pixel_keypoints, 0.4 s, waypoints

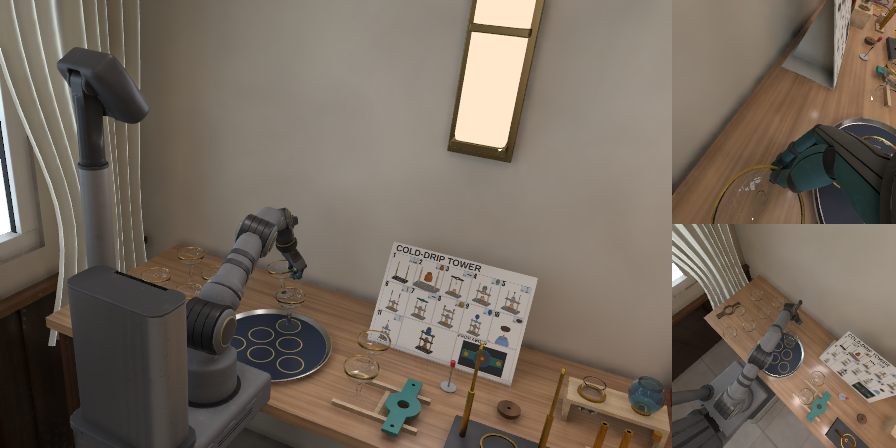R -138 152 1839, -29 53 80, 71 68 -19, 0, tips 12 34 104, 18 44 106, 4 47 105. Base. Camera 977, 8 -92 -39

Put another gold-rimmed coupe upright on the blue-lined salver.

R450539447439564450443571451t502511496i499492497m500496499 B500500500
